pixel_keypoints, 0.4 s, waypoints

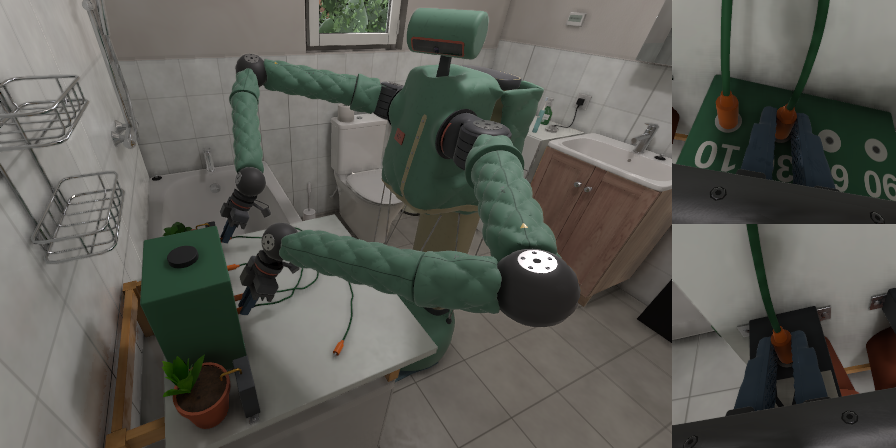R -356 43 1045, -48 81 33, 41 54 -74, 14. L -230 208 819, -49 81 32, 40 54 -74, 14. Base. Camera 1511, 3 -81 -58

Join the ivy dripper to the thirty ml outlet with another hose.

R403471500388511507390525494 L429567500411632493407610507 B500500500
